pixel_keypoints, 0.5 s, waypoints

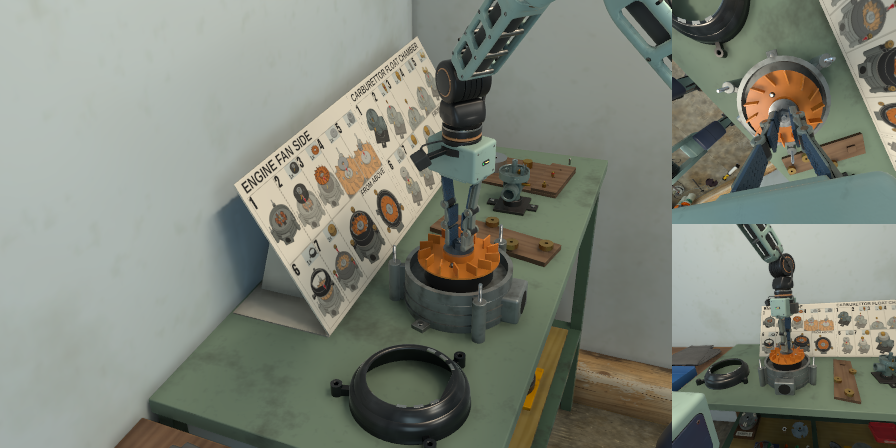R 212 19 1283, 6 86 50, -71 -32 63, 19. Base. Camera 807, -6 -87 -50

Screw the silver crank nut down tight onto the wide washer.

R623422500634523497609508503 B500500500
